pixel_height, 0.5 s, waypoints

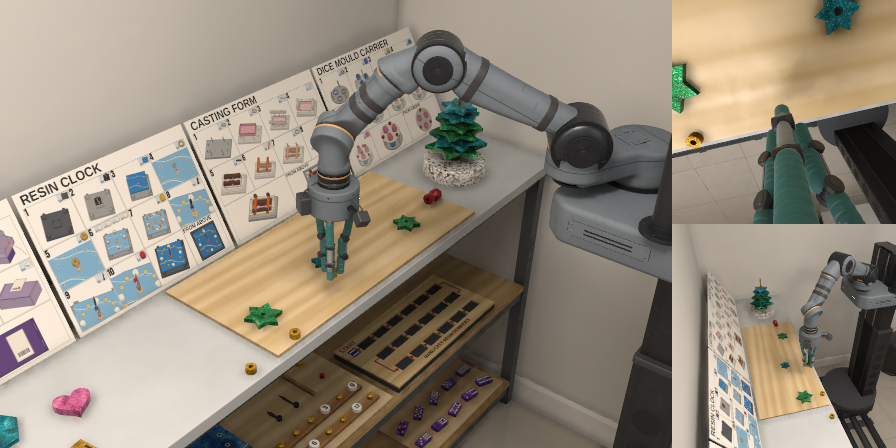R 0 992 1453, -1 100 -1, 17 1 99, 20. Base. Camera 1075, 0 52 85, 100 -1 0

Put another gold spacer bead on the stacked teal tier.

R372197158501501499496 B500500500
